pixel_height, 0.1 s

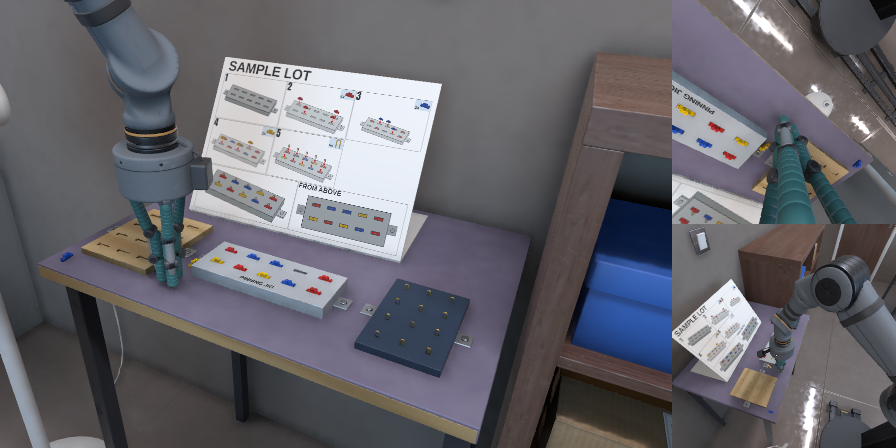R -227 422 629, 0 100 0, -53 0 -85, 9. Base. Camera 441, 2 46 89, 100 -4 0

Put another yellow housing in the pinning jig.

R169271021500500500498 B500500500
